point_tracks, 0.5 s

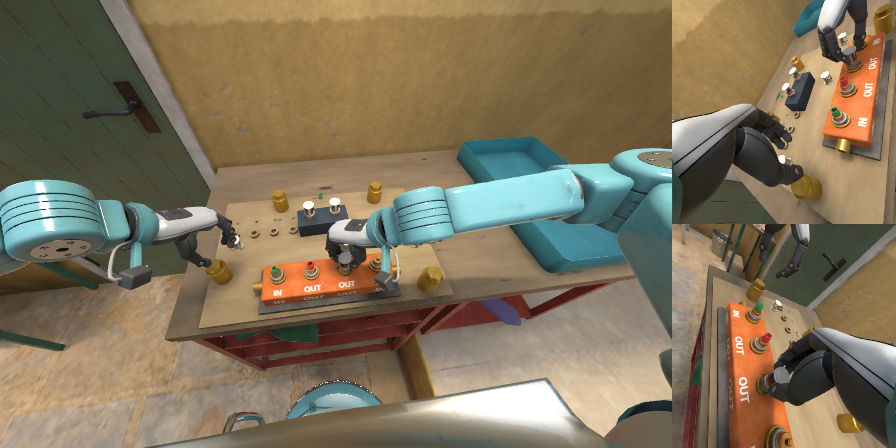R 20 76 482, -1 63 77, -81 -46 37, 19, tips 14 29 125, 23 63 125, 6 62 125. L -238 54 446, 0 63 78, -48 68 -55, 37, tips 15 -20 125, 24 -73 126, 6 -73 126. Base. Head -8 51. Camera 535, 0 -63 -78
0: (347.3, 223.0, 0.389)
1: (351.7, 263.1, 0.475)
2: (337.0, 253.7, 0.489)
3: (0.014, 0.029, 0.125)
4: (0.023, 0.063, 0.125)
5: (0.006, 0.062, 0.125)
10: (183.8, 209.3, 0.352)
11: (204.0, 261.1, 0.430)
12: (226.4, 239.5, 0.462)
13: (0.015, -0.020, 0.125)
14: (0.024, -0.073, 0.126)
15: (0.006, -0.073, 0.126)
base: (0.000, 0.000, 0.000)
head: (-0.132, 0.893)

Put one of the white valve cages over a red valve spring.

0: (347.2, 224.1, 0.392)
1: (352.3, 264.2, 0.477)
2: (336.4, 254.0, 0.492)
3: (0.014, 0.028, 0.125)
4: (0.024, 0.065, 0.125)
5: (0.006, 0.064, 0.125)
10: (183.8, 209.3, 0.352)
11: (204.1, 261.1, 0.430)
12: (226.4, 239.5, 0.462)
13: (0.015, -0.020, 0.124)
head: (-0.131, 0.892)
